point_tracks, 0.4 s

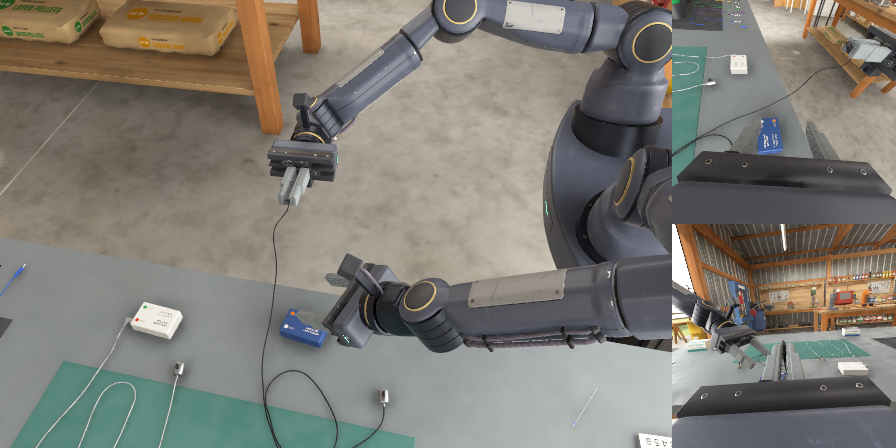R -74 -44 886, -20 67 -71, -98 -11 17, 7. L -23 111 835, -63 1 77, 55 -70 46, 64. Camera 783, -6 -66 -75
0: (305.8, 151.1, 0.972)
1: (296.4, 196.1, 0.884)
2: (279.8, 194.4, 0.888)
10: (374.9, 305.5, 0.742)
11: (334.9, 276.6, 0.854)
12: (303.1, 319.3, 0.815)

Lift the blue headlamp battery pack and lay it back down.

0: (305.7, 151.1, 0.972)
1: (294.2, 195.8, 0.884)
2: (281.8, 194.5, 0.888)
10: (385.0, 303.7, 0.749)
11: (336.4, 292.4, 0.859)
12: (315.0, 338.4, 0.809)
